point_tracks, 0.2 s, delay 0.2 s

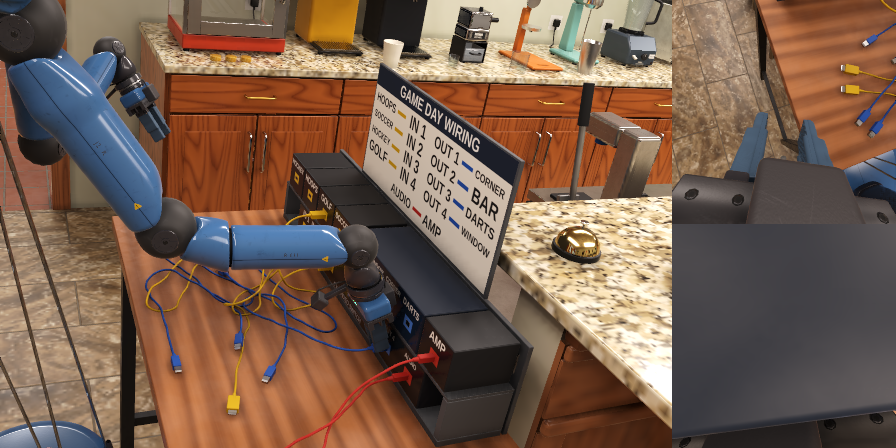R 80 219 1382, 20 81 55, 36 46 -81, 14. L -435 -225 1824, 47 82 32, -10 41 -91, 34. Base. Camera 1662, 14 -89 -44
0: (366.0, 291.1, 1.316)
1: (373.8, 334.3, 1.396)
2: (381.0, 345.0, 1.368)
10: (132.8, 89.6, 1.785)
11: (156.4, 135.5, 1.799)
12: (163.2, 129.0, 1.848)
base: (0.000, 0.000, 0.000)

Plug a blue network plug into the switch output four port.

0: (366.4, 292.3, 1.318)
1: (372.3, 332.8, 1.404)
2: (383.1, 348.7, 1.363)
10: (133.4, 89.8, 1.786)
11: (156.9, 135.6, 1.800)
12: (163.7, 129.1, 1.849)
